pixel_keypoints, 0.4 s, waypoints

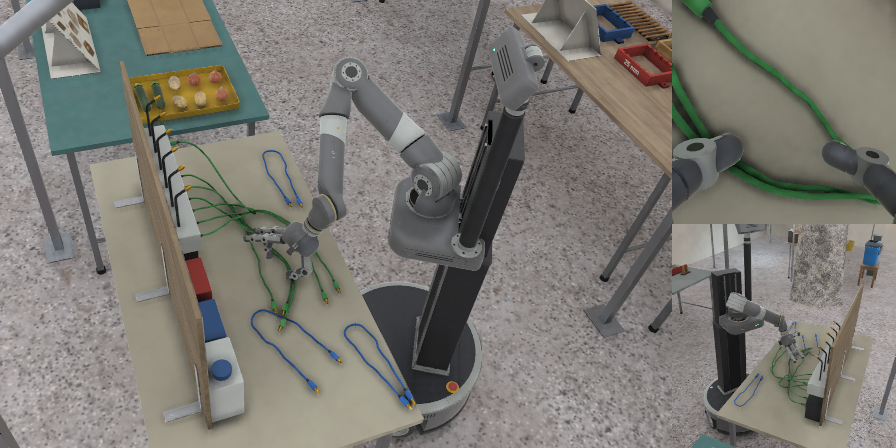R -176 125 2074, -56 62 54, -73 -68 3, 62, tips 0 -44 168, 30 125 157, 0 41 169, -30 124 157. Base. Camera 2454, 9 -68 -73

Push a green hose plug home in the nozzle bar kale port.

R464507481452555482434531482t500501500i500500500m500500500r500499500 B500500501
